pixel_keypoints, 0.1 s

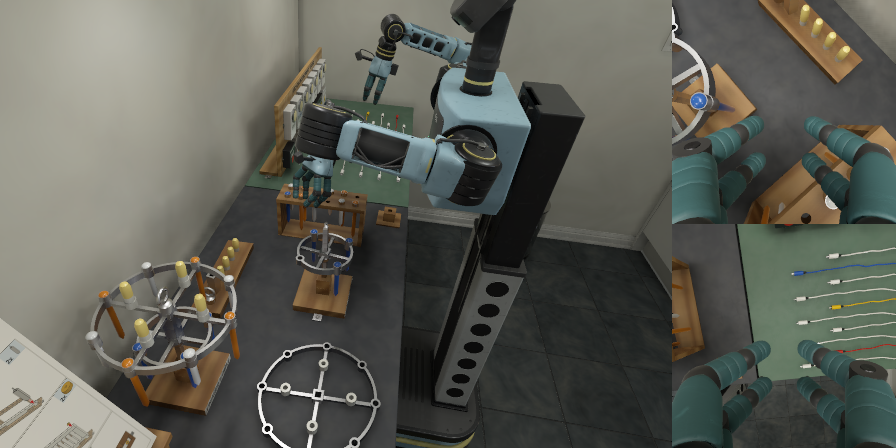R 120 -428 1374, -23 73 64, 26 -58 77, 22, tips 18 -19 131, 19 19 131, -19 19 131, -19 -19 131. L -81 -71 1131, -36 87 34, -63 -50 60, 33, tips 19 24 131, 19 -25 131, -19 -25 131, -19 24 131. Base. Camera 854, 4 -79 -61

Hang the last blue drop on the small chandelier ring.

R545256500533313497536305503t500500500i500500500m500500500r500499500 L472389537451436544461452537t500500500i500500500m500500500r500500500 B500500500
